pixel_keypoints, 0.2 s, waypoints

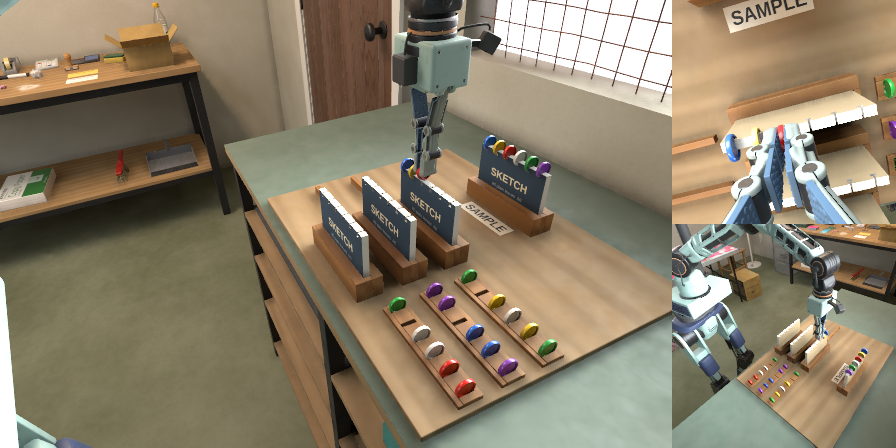R 137 -96 670, 7 82 56, 41 49 -77, 4. Base. Camera 457, -7 -82 -56

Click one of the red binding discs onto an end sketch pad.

R591298506584409503591417508 B500500500
